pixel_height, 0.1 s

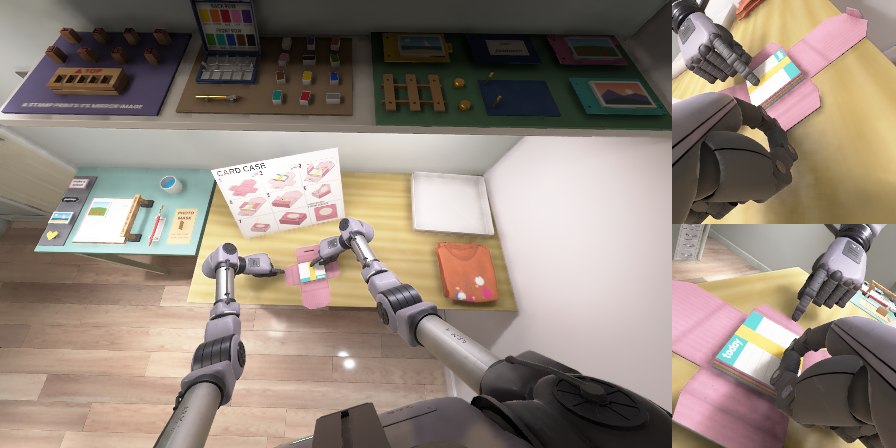R -40 922 204, -17 97 -18, -97 -20 -16, 0, tips 33 78 94, 27 111 121, 5 40 64, -11 38 58, -27 36 55. L -274 921 156, 7 100 1, -98 7 -19, 0, tips 33 -78 94, 26 -104 123, 5 -40 64, -11 -38 58, -27 -36 55. Base. Camera 927, 0 93 37, 100 0 0

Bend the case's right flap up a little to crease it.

R326261000501500497500t500500501i500493503m500500500r500500500l500500500 L269271012502500494500t500500500i501493498m500500500r500500500l500500500 B500500500
